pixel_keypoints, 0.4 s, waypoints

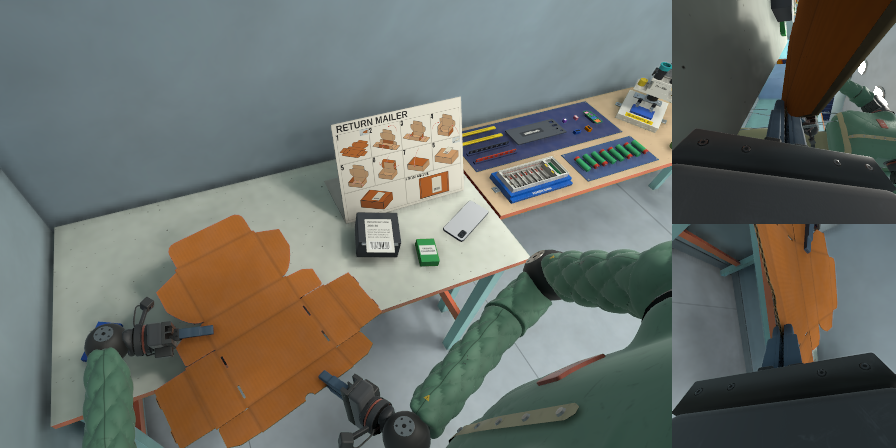R -22 334 907, -73 -29 62, -17 -80 -57, 3. L -293 245 966, 96 -7 27, 23 -37 -90, 3. Base. Camera 1007, 4 -62 -78

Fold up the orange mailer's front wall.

R511714531477695543475686552 L313646519368636536367636529 B500500500
